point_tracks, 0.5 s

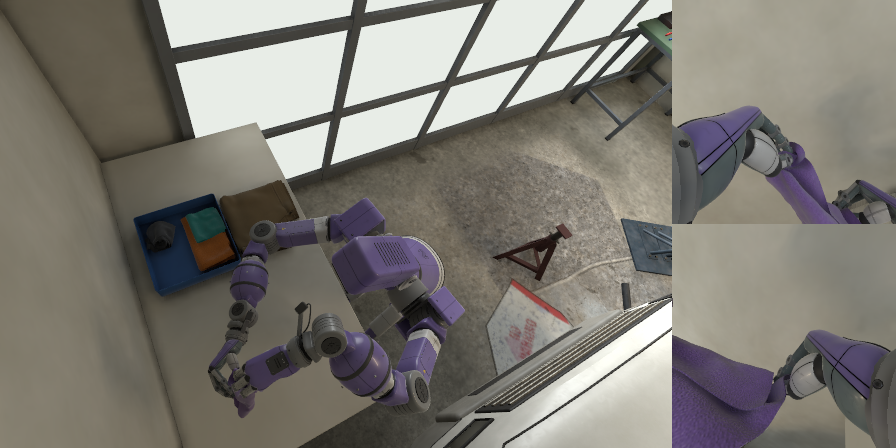R -273 446 1001, 46 80 -40, -85 26 -46, 0, tips 14 40 125, 22 48 125, 4 48 125, -13 47 122. L -201 339 836, -56 55 62, 67 -14 73, 0, tips 17 -44 122, 22 -58 125, 4 -56 124, -13 -53 122. Base. Camera 1469, 15 -46 -87
0: (216.7, 349.2, 1.049)
1: (235.5, 389.5, 1.006)
2: (228.1, 393.0, 0.996)
3: (0.014, 0.040, 0.125)
4: (0.022, 0.048, 0.125)
5: (0.004, 0.048, 0.125)
6: (-0.013, 0.047, 0.122)
10: (268.5, 358.7, 0.762)
11: (247.7, 374.3, 0.843)
12: (240.1, 378.3, 0.829)
13: (0.017, -0.044, 0.122)
14: (0.022, -0.058, 0.125)
15: (0.004, -0.056, 0.124)
16: (-0.013, -0.053, 0.122)
base: (0.000, 0.000, 0.000)

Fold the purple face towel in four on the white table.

0: (212.1, 345.1, 1.007)
1: (224.1, 391.0, 0.982)
2: (216.1, 393.6, 0.971)
3: (0.018, 0.068, 0.112)
4: (0.018, 0.032, 0.117)
5: (0.005, 0.041, 0.121)
6: (-0.013, 0.047, 0.121)
10: (273.6, 373.0, 0.760)
11: (252.4, 384.5, 0.845)
12: (244.7, 388.7, 0.830)
13: (0.018, -0.063, 0.113)
14: (0.020, -0.044, 0.120)
15: (0.005, -0.052, 0.122)
